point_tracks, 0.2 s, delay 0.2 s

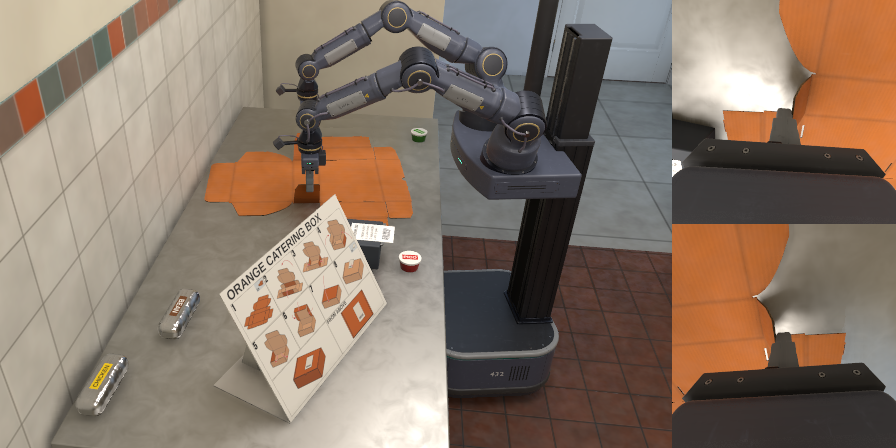R -94 -307 2207, -2 83 55, -5 -55 83, 0. L -76 -106 1906, -2 83 55, -6 -55 83, 0. Base. Camera 1046, 2 -83 -55
0: (306.4, 97.0, 2.141)
1: (306.7, 132.2, 2.199)
2: (306.6, 129.6, 2.215)
10: (308.7, 148.8, 1.840)
11: (308.7, 184.4, 1.914)
12: (308.8, 187.9, 1.897)
base: (0.000, 0.000, 0.000)

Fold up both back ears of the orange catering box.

0: (306.7, 104.8, 2.095)
1: (306.9, 140.5, 2.153)
2: (306.9, 137.8, 2.170)
10: (308.2, 140.4, 1.887)
11: (308.2, 175.5, 1.962)
12: (308.4, 178.8, 1.945)
